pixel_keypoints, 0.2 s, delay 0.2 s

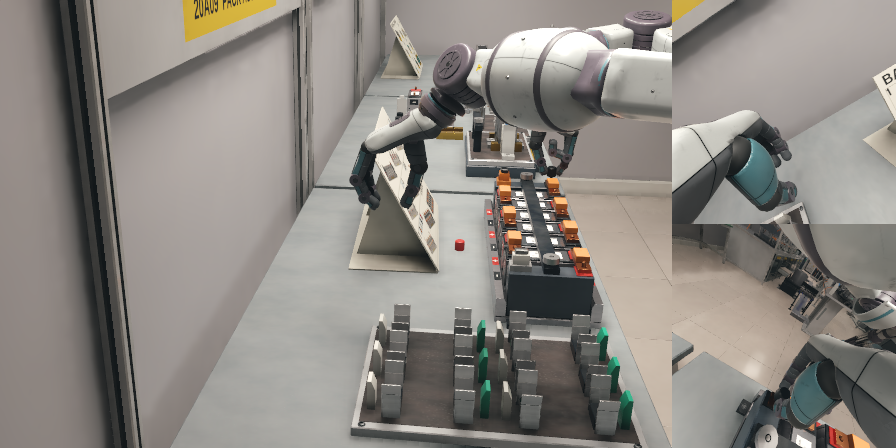R 519 -134 1866, 2 93 38, 99 4 -14, 4, tips 22 41 153, 24 76 155, 8 55 80. L 95 -47 1354, -1 91 40, 99 6 -12, 34, tips 21 -30 153, 34 -85 155, 10 -85 155. Base. Camera 660, 0 -94 -35

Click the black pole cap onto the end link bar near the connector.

R717349502709421501716421502t502521493i503478492m500500500 L555360500566460500538457500t500500500i500500500 B500500500
